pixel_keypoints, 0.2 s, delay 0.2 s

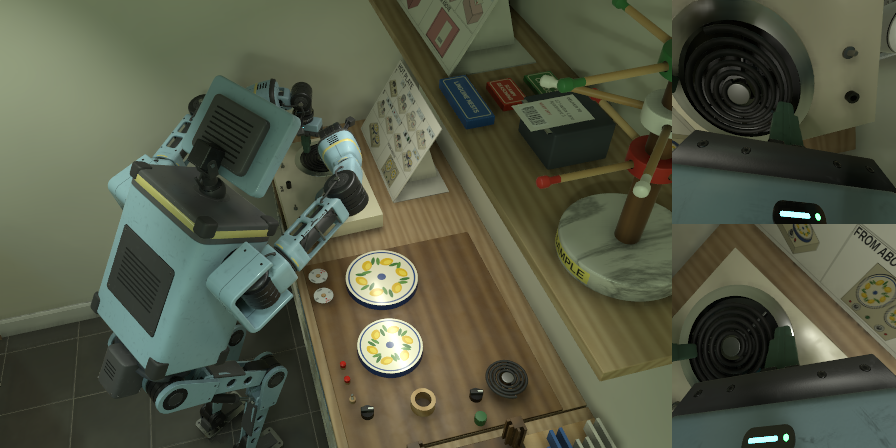R 35 -222 2117, 21 20 96, 95 20 -25, 0. L -99 -256 2156, 5 71 70, -95 -19 26, 0. Base. Camera 1420, -6 -71 -70

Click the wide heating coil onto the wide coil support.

R502384502 L463341501 B500500500
